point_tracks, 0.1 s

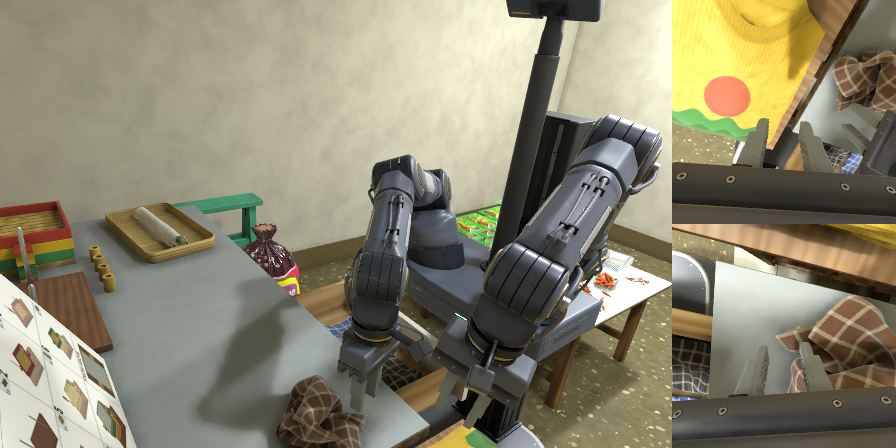R 47 284 780, -8 92 39, -60 27 -76, 33. L 163 248 636, -20 83 53, -81 -44 39, 32. Base. Camera 1390, 7 -92 -39
0: (371.3, 334.6, 0.734)
1: (371.9, 386.2, 0.800)
2: (354.4, 403.5, 0.760)
10: (488.9, 346.0, 0.572)
11: (438.8, 396.0, 0.646)
12: (473.7, 418.9, 0.625)
base: (0.000, 0.000, 0.000)

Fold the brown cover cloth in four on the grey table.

0: (369.2, 337.7, 0.738)
1: (371.8, 390.3, 0.801)
2: (350.7, 405.3, 0.765)
10: (488.8, 345.9, 0.572)
11: (438.8, 396.0, 0.646)
12: (473.7, 418.8, 0.625)
